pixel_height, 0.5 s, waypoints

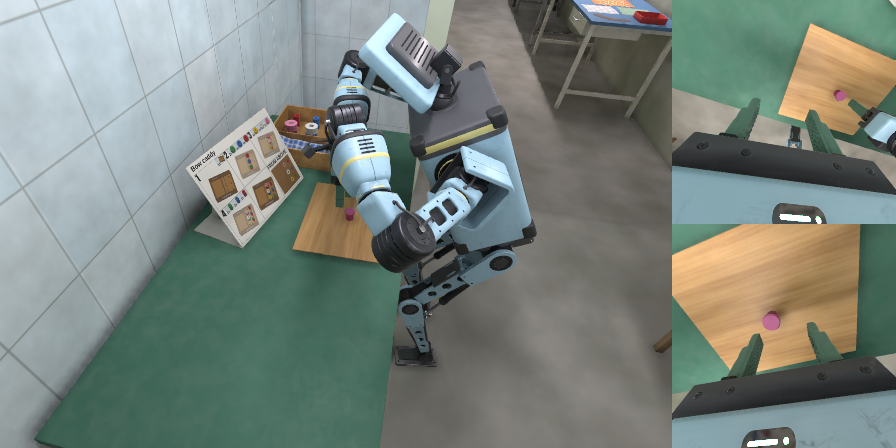R 74 784 1018, 1 100 -1, 25 0 97, 62. L 32 629 789, -1 100 0, 9 1 100, 65. Base. Camera 912, 2 68 73, 100 -3 0

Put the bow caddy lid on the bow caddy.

R350186128500500500500 L340192283500500500500 B499518509
